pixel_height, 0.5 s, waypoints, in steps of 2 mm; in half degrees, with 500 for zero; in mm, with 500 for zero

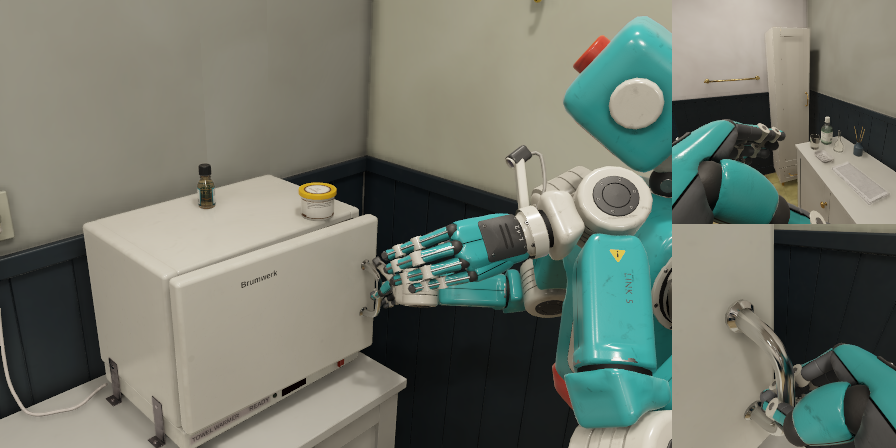R 83 594 1083, -67 64 37, 48 -1 88, 0, tips 9 27 80, 14 29 81, 3 32 82, -10 36 80, -18 30 72. L 75 249 525, -73 54 43, 62 26 74, 63, tips 10 8 81, 14 -69 82, 3 -70 83, -8 -70 80, -19 -69 68. Camera 1593, 1 39 92, 100 -2 0

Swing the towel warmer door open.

R381298500499505500500t508533472i497480485m501489493r502491496l500500500 L414254672500500500500
